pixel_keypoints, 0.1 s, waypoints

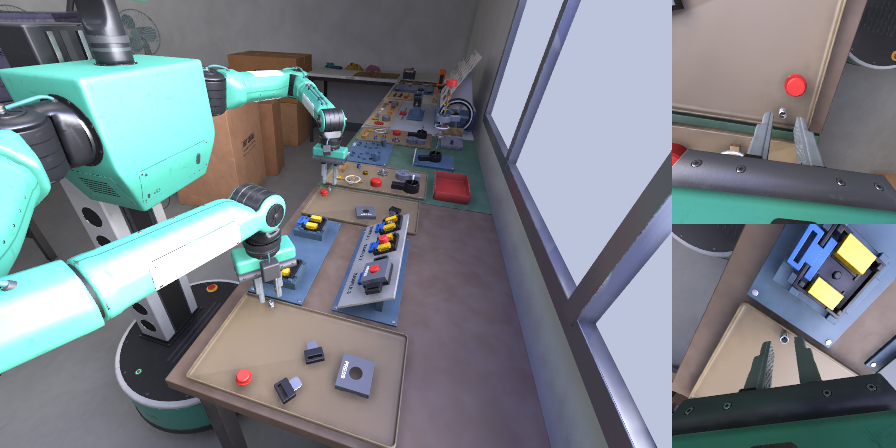R -139 144 622, -3 82 57, 88 -25 41, 25. L -23 -155 1059, -4 83 56, -96 -19 22, 25. Base. Camera 521, 3 -82 -57

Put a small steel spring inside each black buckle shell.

R427538505422608508443599502 L493387501487434501499437501 B500500500
